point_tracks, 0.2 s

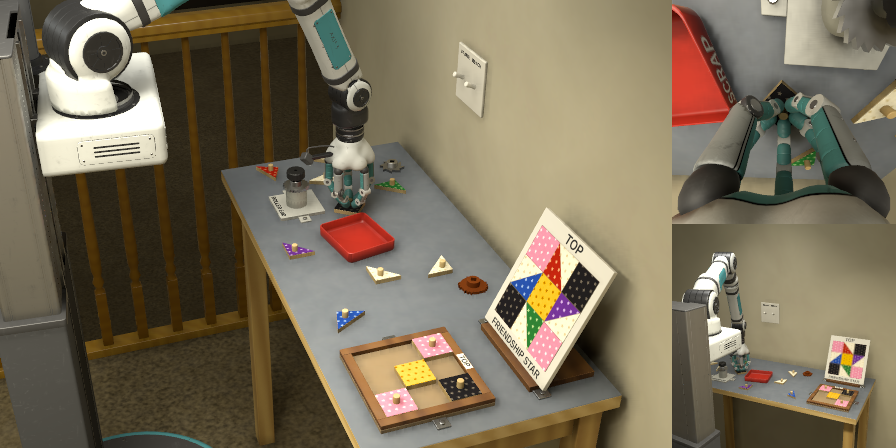R 30 -56 2055, 0 85 52, 52 -45 72, 13, tips 0 -14 147, 15 -5 147, 9 12 147, -9 13 147, -17 -5 147. Base. Camera 1060, 0 -85 -53
0: (348.8, 148.2, 1.992)
1: (344.7, 200.7, 2.043)
2: (352.5, 194.2, 2.067)
3: (0.000, -0.014, 0.147)
4: (0.015, -0.005, 0.147)
5: (0.009, 0.012, 0.147)
6: (-0.009, 0.013, 0.147)
7: (-0.017, -0.005, 0.147)
base: (0.000, 0.000, 0.000)

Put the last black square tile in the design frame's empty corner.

0: (348.8, 148.3, 1.992)
1: (346.3, 199.5, 2.048)
2: (351.0, 195.5, 2.063)
3: (0.000, -0.011, 0.147)
4: (0.010, -0.003, 0.147)
5: (0.005, 0.007, 0.147)
6: (-0.006, 0.009, 0.147)
7: (-0.012, -0.004, 0.147)
